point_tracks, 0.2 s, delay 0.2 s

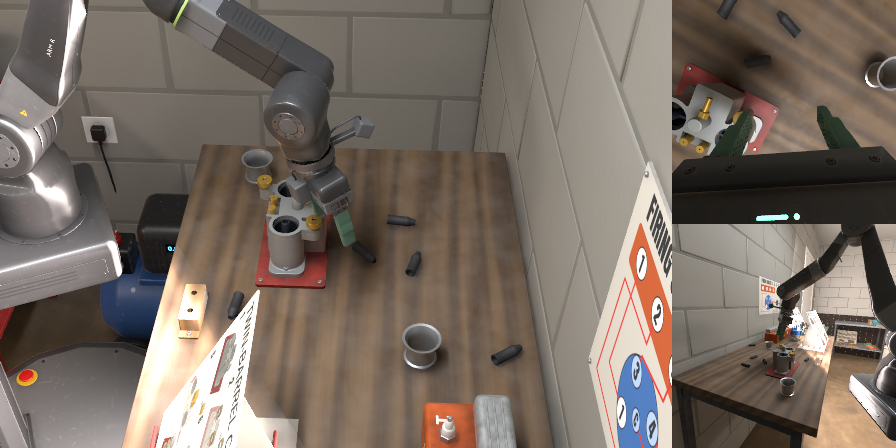R -4 -3 1332, 23 68 69, 50 53 -68, 76. Base. Camera 1028, 0 -75 -67
0: (313.6, 164.2, 1.249)
1: (317.5, 205.0, 1.365)
2: (348.4, 238.0, 1.299)
base: (0.000, 0.000, 0.000)

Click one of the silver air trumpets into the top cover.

0: (319.2, 223.8, 1.229)
1: (355.5, 249.1, 1.340)
2: (374.5, 289.1, 1.264)
